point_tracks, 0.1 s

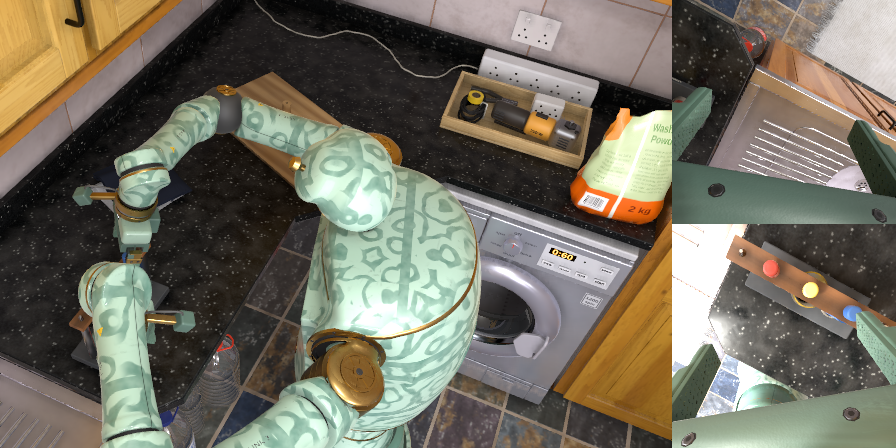R -387 58 1225, -35 68 64, -32 -73 60, 110. L -311 227 1050, -9 66 75, -13 74 -67, 110. Base. Camera 1256, 9 -66 -75
0: (133.0, 208.8, 1.148)
1: (127.2, 282.7, 1.186)
2: (118.2, 228.4, 1.265)
10: (124.3, 327.0, 0.960)
11: (121.4, 407.1, 1.006)
12: (148.4, 333.6, 1.093)
base: (0.000, 0.000, 0.000)

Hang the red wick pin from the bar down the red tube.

0: (133.5, 208.6, 1.148)
1: (128.0, 282.4, 1.187)
2: (119.0, 228.1, 1.265)
10: (124.2, 326.8, 0.960)
11: (121.3, 407.0, 1.006)
12: (148.3, 333.6, 1.093)
